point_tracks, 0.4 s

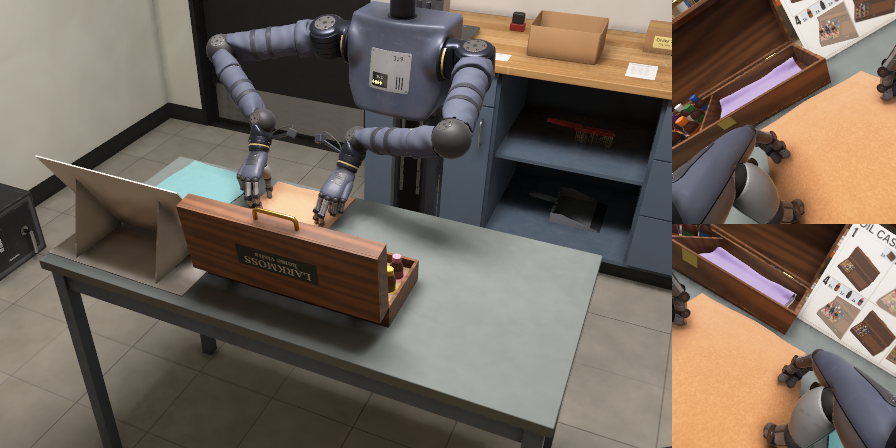R -206 -68 2026, 16 87 46, -42 48 -77, 53, tips 15 12 125, 24 80 125, 6 81 125, -10 40 66, -22 39 60. L -29 -25 1957, -16 80 58, 42 -48 77, 54, tips 15 -12 124, 24 -80 125, 6 -81 125, -10 -41 66, -21 -39 59. Base. Camera 1885, -1 -83 -56
0: (253.0, 160.1, 1.971)
1: (268.5, 193.2, 2.054)
2: (255.6, 204.9, 1.998)
3: (0.015, 0.012, 0.125)
4: (0.024, 0.080, 0.125)
5: (0.006, 0.081, 0.125)
6: (-0.010, 0.040, 0.066)
7: (-0.022, 0.039, 0.060)
10: (331.3, 177.2, 1.887)
11: (330.2, 207.5, 1.986)
12: (318.5, 220.3, 1.929)
13: (0.015, -0.012, 0.124)
14: (0.024, -0.080, 0.125)
15: (0.006, -0.081, 0.125)
16: (-0.010, -0.041, 0.066)
17: (-0.021, -0.039, 0.059)
base: (0.000, 0.000, 0.000)

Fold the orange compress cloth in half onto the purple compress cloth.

0: (253.0, 160.8, 1.972)
1: (265.8, 196.3, 2.043)
2: (258.4, 203.0, 2.011)
3: (0.016, 0.034, 0.121)
4: (0.023, 0.070, 0.124)
5: (0.006, 0.071, 0.124)
6: (-0.010, 0.040, 0.061)
7: (-0.020, 0.040, 0.054)
10: (331.2, 177.9, 1.888)
11: (327.6, 211.0, 1.974)
12: (321.2, 218.1, 1.943)
13: (0.016, -0.035, 0.121)
14: (0.023, -0.069, 0.125)
15: (0.006, -0.070, 0.123)
16: (-0.010, -0.041, 0.060)
17: (-0.020, -0.039, 0.056)
